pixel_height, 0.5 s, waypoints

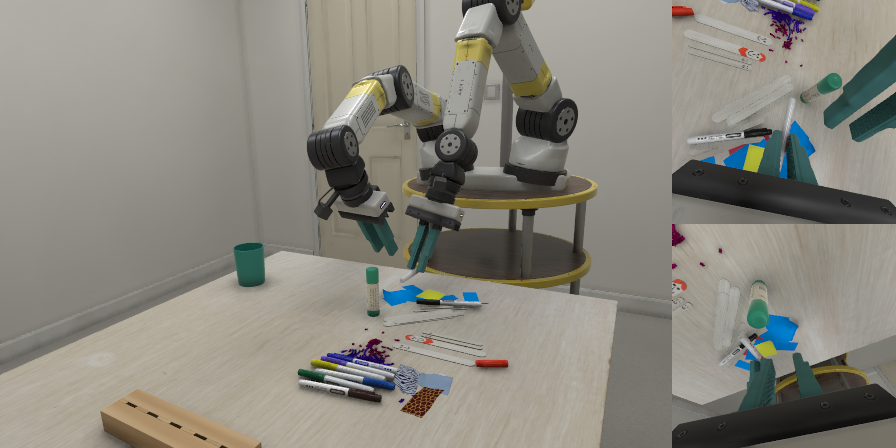R 90 294 970, 38 85 38, -70 0 71, 28. L 158 339 971, -36 91 -20, -80 -20 56, 10. Camera 424, -1 24 97, 100 5 0

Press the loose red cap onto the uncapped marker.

R394255114500500500500 L415259087500521500490
